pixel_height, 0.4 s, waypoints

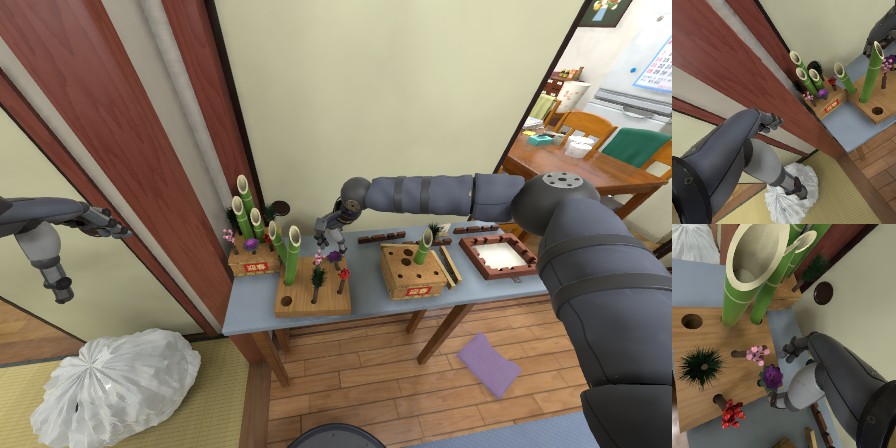R -4 485 433, 17 98 -12, -72 20 66, 56, tips 15 11 125, 24 83 126, 7 82 126, -10 40 66, -21 39 59. L -360 270 216, 0 100 0, 5 0 -100, 96, tips 15 12 123, 21 -106 124, 4 -106 125, -13 -107 122, -28 -104 102. Camera 602, 1 67 74, 100 -1 0

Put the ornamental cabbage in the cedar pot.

R333251103500500501488t500506500i500494500m500492500r500500500l500500500 L095258331
